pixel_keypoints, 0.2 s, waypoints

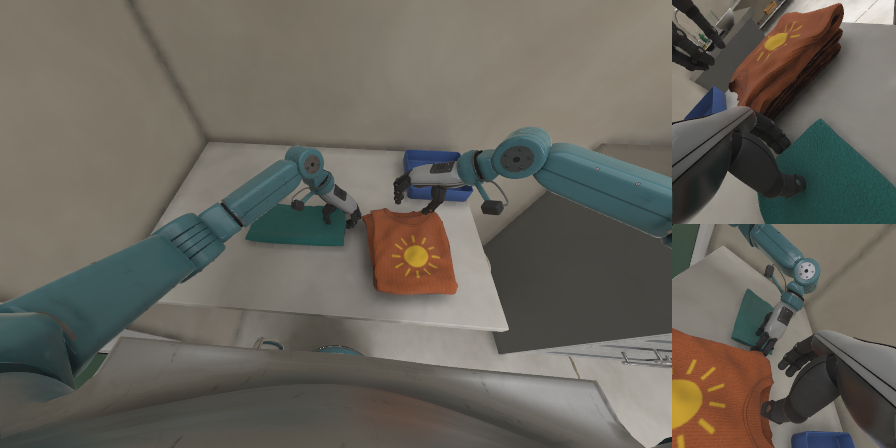R 184 -47 536, -7 52 85, -87 -45 21, 50, tips 15 14 125, 21 80 126, 4 79 126. L 8 -4 656, -12 55 83, -99 -13 -6, 45, tips 15 -17 124, 21 -77 125, 4 -77 125. Base. Head 5 56. Camera 1401, 0 -56 -83

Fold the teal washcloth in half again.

R597414500590480499561459501t500500500i500500500m500499500 L508458503492495503510498502t501496500i500502500m500501500 E500500
